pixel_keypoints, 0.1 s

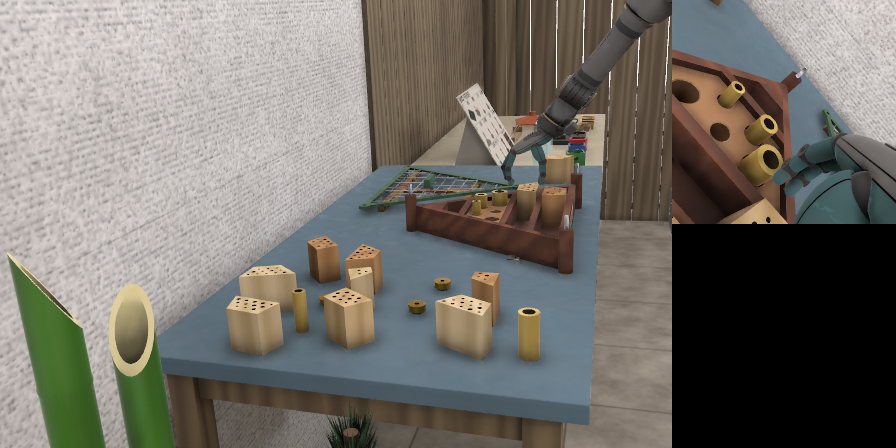R 423 -99 1581, 9 95 30, -95 -2 32, 51, tips 12 7 105, 20 70 106, 6 70 105. Base. Camera 491, -8 -96 -28

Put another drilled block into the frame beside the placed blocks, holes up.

R681358452699441456662443451t500498500i500504500m500503500 B500500500
